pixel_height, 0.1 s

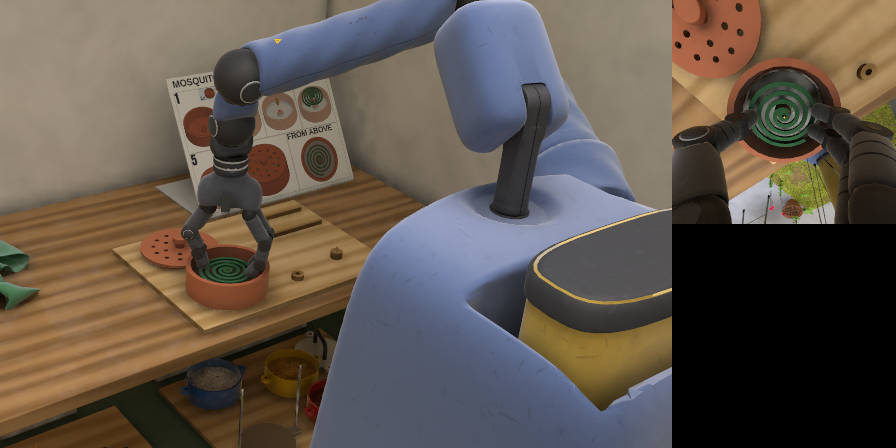R -122 840 1472, 1 100 0, 100 -1 -6, 68, tips 0 -46 177, 15 45 178, -15 44 178. Base. Camera 912, 4 45 89, 100 -9 0

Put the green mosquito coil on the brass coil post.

R227260071500500500485t500502500i500499500m500499500 B500500500
